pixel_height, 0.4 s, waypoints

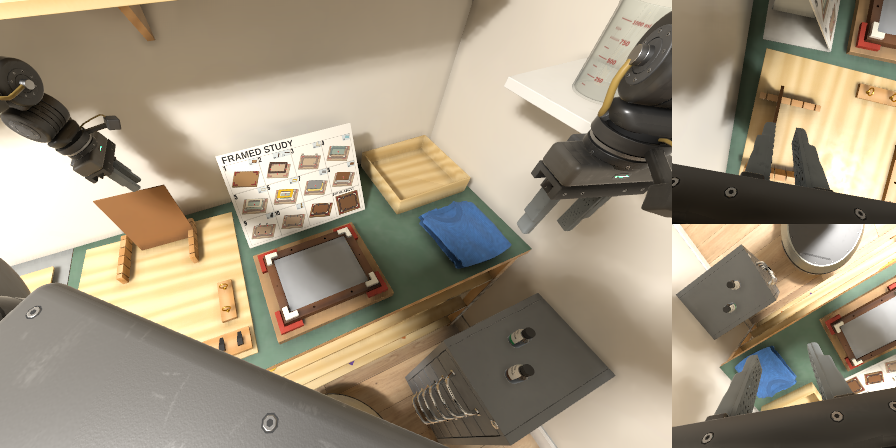R 296 306 243, 0 100 0, -100 0 -8, 50. L -511 492 517, 28 95 13, 36 2 -93, 20. Base. Head 20 52. Camera 768, 0 79 62, 100 0 0

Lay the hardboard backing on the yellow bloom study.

R547221462 L119187261498501500500 B500500500 E500500
